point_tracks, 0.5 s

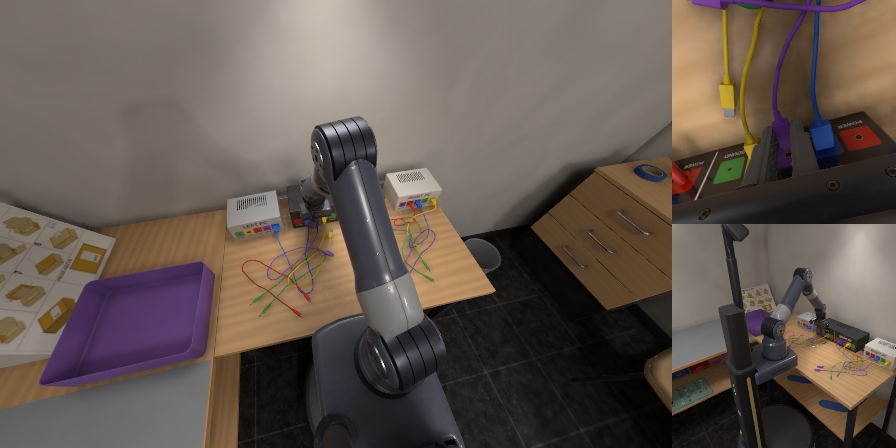R -79 -4 903, -3 49 87, -98 17 -13, 15. Base. Head -12 53. Camera 770, 0 -61 -80
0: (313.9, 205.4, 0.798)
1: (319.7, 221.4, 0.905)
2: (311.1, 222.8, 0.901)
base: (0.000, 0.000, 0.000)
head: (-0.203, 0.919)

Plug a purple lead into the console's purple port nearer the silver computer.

0: (313.5, 203.7, 0.805)
1: (317.6, 220.0, 0.911)
2: (312.6, 220.8, 0.908)
